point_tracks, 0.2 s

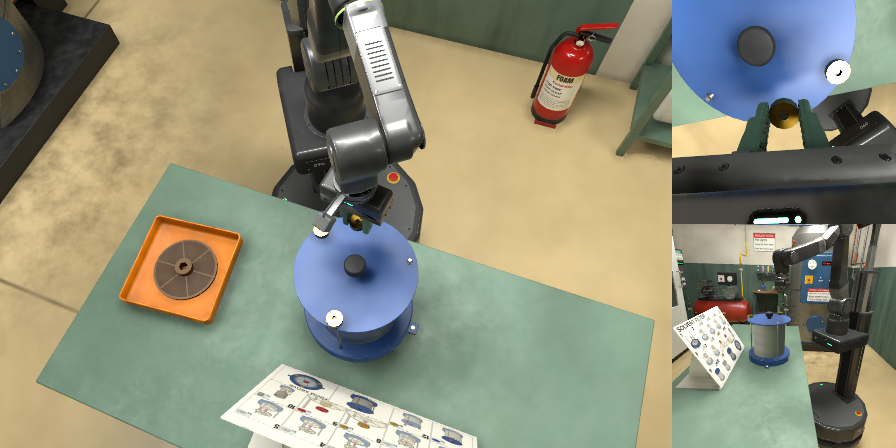R 38 -4 972, 5 45 89, -87 -41 26, 29. Base. Camera 1170, -6 -45 -89
0: (355.0, 186.8, 0.865)
1: (368.7, 226.6, 0.966)
2: (344.4, 215.4, 0.979)
base: (0.000, 0.000, 0.000)

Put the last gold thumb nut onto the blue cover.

0: (388.7, 207.7, 0.869)
1: (396.6, 240.4, 0.974)
2: (377.4, 239.1, 0.977)
